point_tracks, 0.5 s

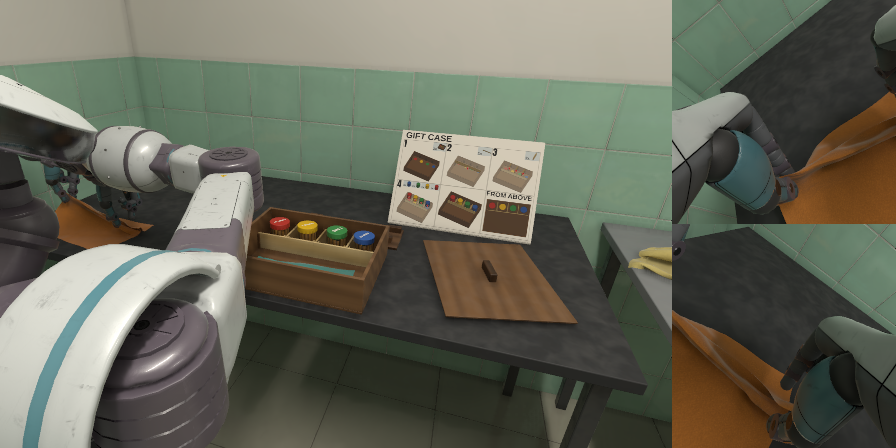R -599 -21 1159, -2 90 44, 29 -41 86, 19, tips 21 31 153, 23 86 155, 9 54 92. L -781 -86 1205, -3 90 44, -41 39 -82, 0, tips 22 -43 154, 25 -63 154, 9 -56 78. Base. Camera 1334, 3 -90 -43
0: (114.0, 175.3, 1.107)
1: (117.8, 218.4, 1.142)
2: (127.9, 213.0, 1.176)
3: (0.021, 0.031, 0.153)
4: (0.023, 0.086, 0.155)
5: (0.009, 0.054, 0.092)
10: (57.8, 153.8, 1.152)
11: (65.5, 194.7, 1.196)
12: (71.9, 192.5, 1.213)
13: (0.022, -0.043, 0.154)
14: (0.025, -0.063, 0.154)
15: (0.009, -0.056, 0.078)
base: (0.000, 0.000, 0.000)

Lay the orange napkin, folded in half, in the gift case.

0: (108.8, 172.5, 1.105)
1: (112.8, 215.8, 1.140)
2: (123.1, 210.4, 1.174)
4: (0.023, 0.087, 0.156)
10: (55.1, 146.8, 1.145)
11: (62.9, 188.2, 1.189)
12: (69.4, 186.1, 1.205)
13: (0.023, -0.055, 0.150)
14: (0.027, -0.052, 0.151)
